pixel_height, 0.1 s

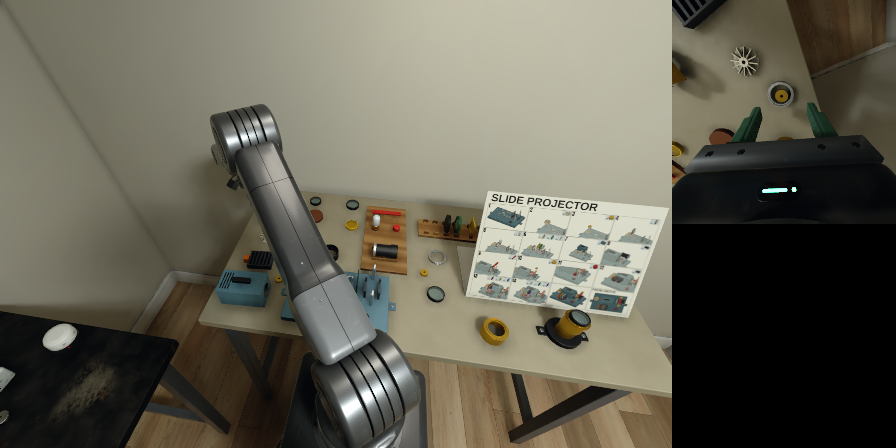R -251 681 774, 1 100 -1, -89 1 46, 65. Base. Camera 751, 0 70 71, 100 0 0

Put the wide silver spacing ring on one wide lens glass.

R262206062500500500500 B500500500
